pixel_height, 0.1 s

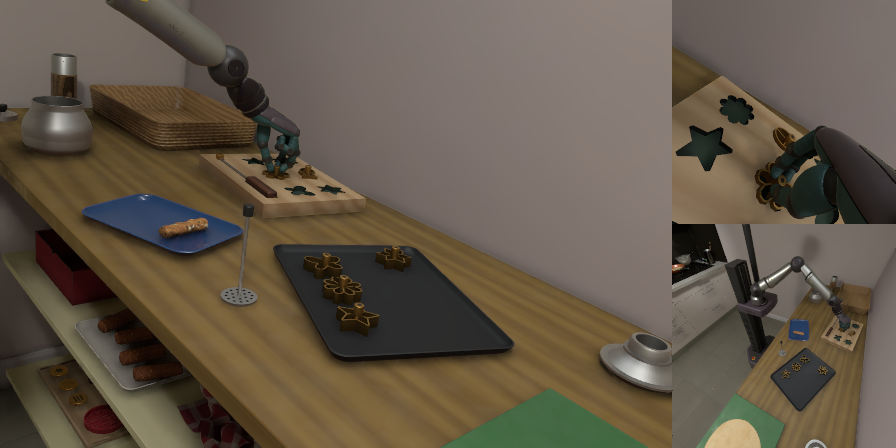R -72 360 1289, 8 100 3, 86 -8 50, 6, tips 15 36 125, 25 55 125, 6 59 126, -10 43 56, -22 42 51. Base. Camera 412, 5 34 94, 99 -15 0

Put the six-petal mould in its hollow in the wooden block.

R275165050500500500511t500493500i500508500m500506500r500499500l501500500 B500500500
